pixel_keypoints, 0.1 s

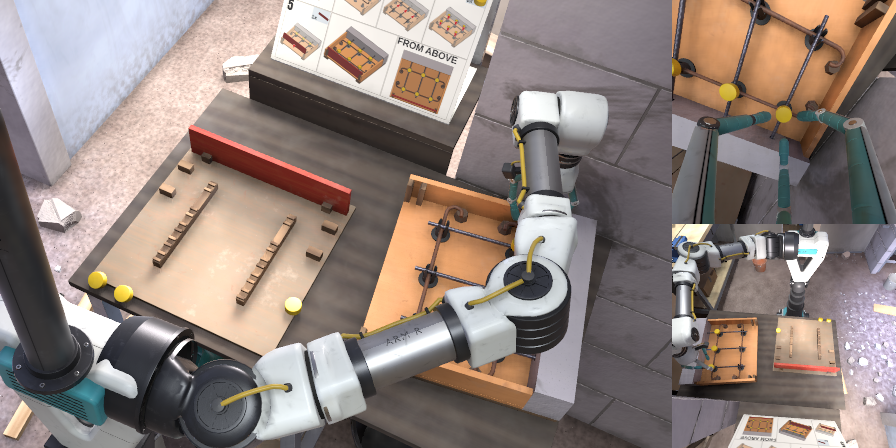R 357 5 1387, -6 57 82, 40 -73 55, 44, tips 0 -29 199, 25 14 200, -25 14 200. Base. Camera 1243, 6 -57 -82

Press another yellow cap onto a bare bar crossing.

R708441498685522497695481500t500500500i500500500m500500500 B500500500
